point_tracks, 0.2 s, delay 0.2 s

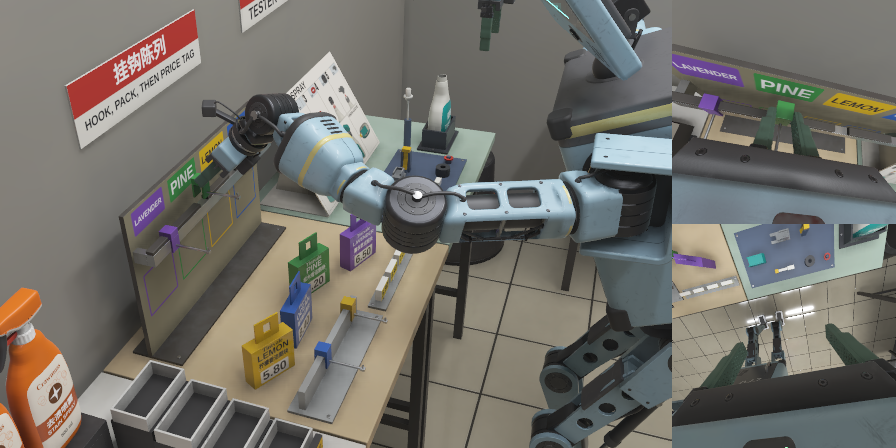R 337 -412 1621, 2 83 55, 34 -52 78, 110. L -244 -91 1393, -65 47 60, 34 -52 78, 23. Base. Camera 997, -2 -84 -55
0: (494.3, -20.7, 1.555)
1: (483.4, 44.8, 1.570)
2: (494.0, 25.6, 1.672)
10: (241.7, 140.5, 1.322)
11: (210.6, 169.7, 1.410)
12: (199.7, 180.2, 1.377)
base: (0.000, 0.000, 0.000)

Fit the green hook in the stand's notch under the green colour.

0: (494.3, -20.8, 1.555)
1: (483.5, 44.8, 1.570)
2: (494.0, 25.6, 1.672)
10: (240.9, 142.1, 1.323)
11: (206.9, 173.8, 1.402)
12: (201.8, 178.8, 1.386)
